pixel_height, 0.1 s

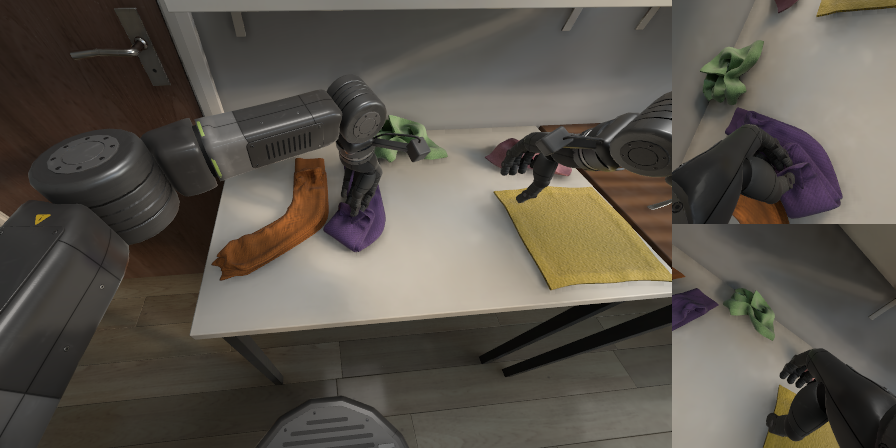R 345 353 377, 0 100 8, -2 -8 100, 52, tips 15 13 124, 21 80 125, 4 80 125, -13 81 122, -28 83 109. L 50 424 369, -21 92 -34, -47 -40 -79, 8, tips 15 -36 123, 20 -58 125, 4 -61 125, -13 -62 123, -29 -63 110. Base. Head -5 42. Camera 466, 1 79 61, 100 -1 0

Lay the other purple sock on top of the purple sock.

R515182112500500500501t500500500i500501499m500501500r500500500l500500500 L358205042509500495519t500510501i501490500m500494501r501495499l501495499 B500500500
